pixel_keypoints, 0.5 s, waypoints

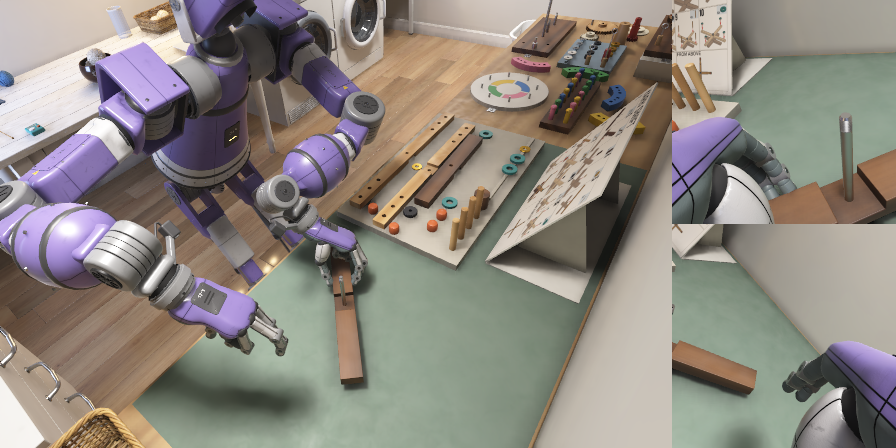R -141 177 649, 11 71 70, 97 9 -24, 96, tips 15 -12 123, 24 105 124, 6 106 125, -10 40 66. L 12 115 877, 11 91 41, -99 11 3, 34, tips 16 -23 124, 23 -71 125, 6 -71 125, -10 -43 55. Base. Camera 736, -10 -71 -70

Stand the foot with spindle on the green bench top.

R386599500t500500500m499500500r500500500 L501512520497590516516587517t504461484i498522493m499518494r500500500 B500500500
